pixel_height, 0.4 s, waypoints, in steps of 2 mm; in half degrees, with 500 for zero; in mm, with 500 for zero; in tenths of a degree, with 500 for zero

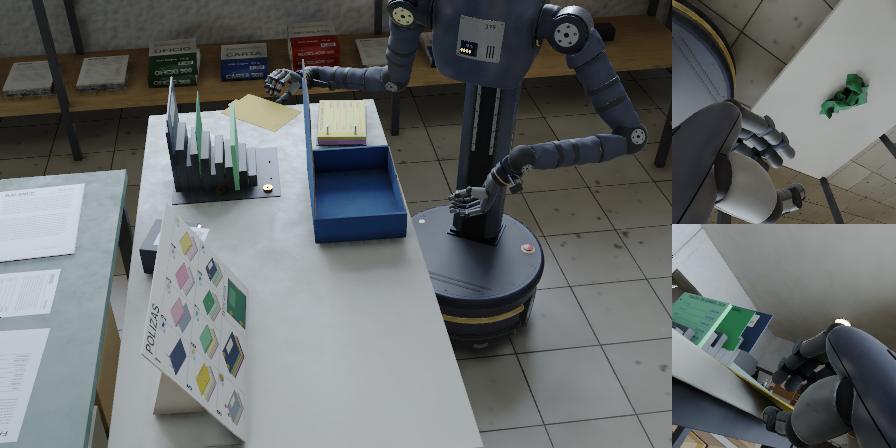R -207 1243 2222, -52 35 -78, -19 -94 -29, 22, tips 15 28 125, 21 65 125, 4 66 125, -12 66 122, -27 68 109. L 301 1309 1736, -97 21 9, -21 -98 2, 24, tips 15 -28 124, 21 -66 125, 4 -66 125, -12 -67 122, -28 -69 109. Base. Camera 2046, -1 62 78, 100 2 0

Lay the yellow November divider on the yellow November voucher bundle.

R268102402500499500500t500500500i500500500m500500499l500501500 L453203368500500500501t500500500i500500500m500500500r500500500l500500500 B500500500
